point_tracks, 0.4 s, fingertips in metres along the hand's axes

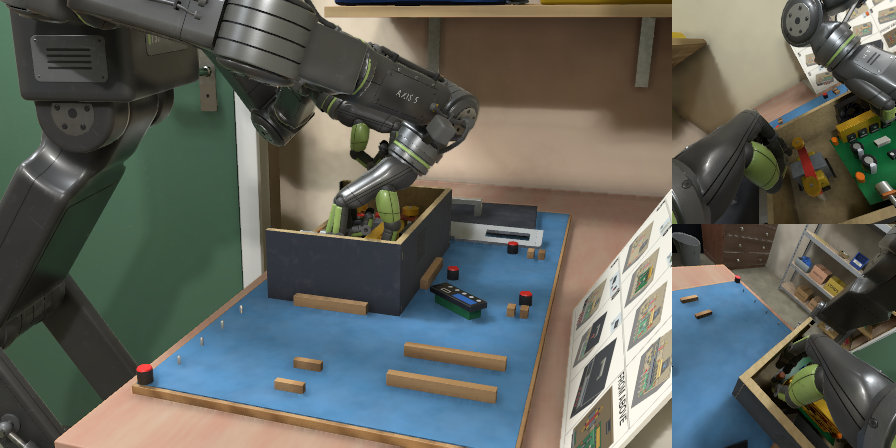R 37 48 963, 0 99 12, -100 0 2, 21, tips 15 29 124, 24 65 126, 7 65 126, -10 41 64, -21 39 59. L 82 -68 1141, 17 98 3, -92 15 36, 0, tips 21 -44 81, 17 -48 125, 6 -44 75, -10 -40 66, -22 -38 60. Base. Camera 390, -1 -96 -29
0: (364.2, 167.3, 0.948)
1: (379.5, 259.9, 0.962)
2: (347.7, 259.7, 0.963)
3 thumb: (0.015, 0.029, 0.124)
4 index: (0.024, 0.065, 0.126)
5 middle: (0.007, 0.065, 0.126)
6 ring: (-0.010, 0.041, 0.064)
7 little: (-0.021, 0.039, 0.059)
10: (374.9, 102.0, 1.137)
11: (382.0, 180.3, 1.144)
12: (394.3, 178.1, 1.137)
13 thumb: (0.021, -0.044, 0.081)
14 index: (0.017, -0.048, 0.125)
15 middle: (0.006, -0.044, 0.075)
16 ring: (-0.010, -0.040, 0.066)
17 little: (-0.022, -0.038, 0.060)
base: (0.000, 0.000, 0.000)

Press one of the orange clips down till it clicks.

0: (365.4, 147.0, 0.940)
1: (381.8, 240.8, 0.954)
2: (347.7, 240.4, 0.956)
3 thumb: (0.015, 0.028, 0.124)
4 index: (0.024, 0.066, 0.126)
5 middle: (0.007, 0.066, 0.126)
6 ring: (-0.010, 0.040, 0.066)
7 little: (-0.021, 0.039, 0.060)
10: (377.2, 129.8, 1.079)
11: (380.2, 212.5, 1.082)
12: (393.1, 210.9, 1.074)
14 index: (0.017, -0.048, 0.124)
